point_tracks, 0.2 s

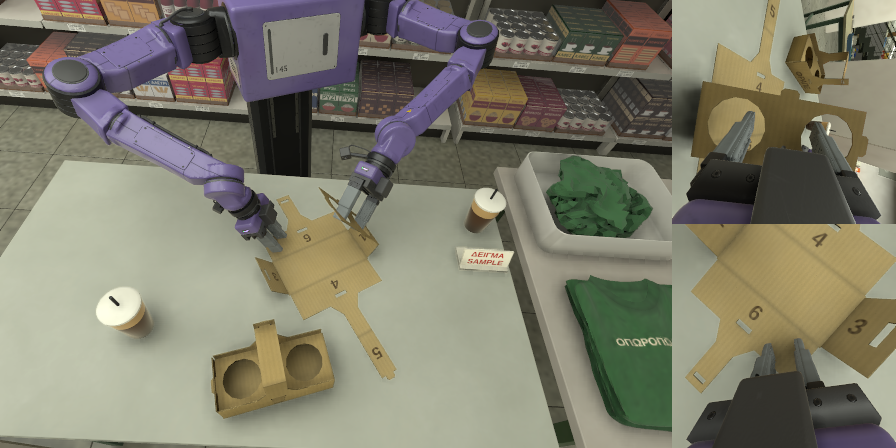R -142 41 882, 41 60 69, -16 79 -59, 30. L 31 -8 798, -47 88 -2, -44 -26 -86, 80. Base. Camera 767, 7 -58 -81
0: (248.2, 209.1, 0.799)
1: (279.2, 231.6, 0.897)
2: (273.9, 248.4, 0.867)
10: (374.9, 171.5, 0.801)
11: (339.2, 213.0, 0.755)
12: (358.0, 225.2, 0.841)
base: (0.000, 0.000, 0.000)

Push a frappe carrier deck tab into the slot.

0: (248.5, 210.3, 0.802)
1: (279.2, 232.7, 0.899)
2: (273.8, 249.6, 0.870)
10: (375.1, 171.9, 0.800)
11: (342.8, 215.8, 0.769)
12: (355.2, 223.8, 0.826)
